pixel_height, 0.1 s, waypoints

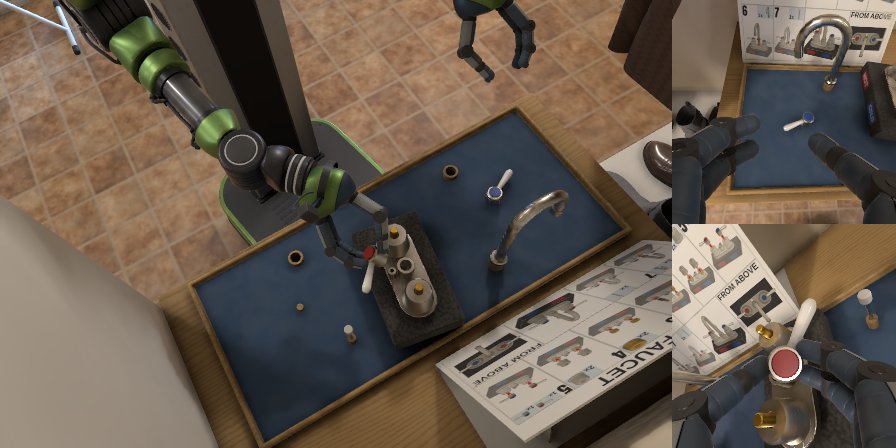R -34 766 314, 55 54 -63, -82 51 -27, 19, tips 0 -18 144, 12 18 147, -12 18 146. L 188 703 600, 31 65 -70, -92 0 -40, 39, tips 0 28 145, 12 -27 147, -12 -27 147. Base. Camera 914, -10 90 43, 99 12 0

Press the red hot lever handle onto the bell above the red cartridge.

R389251156492464524485t500510496i500489496m500494499 L503065210499499501499t500499499i500500500m500500500 B500500501
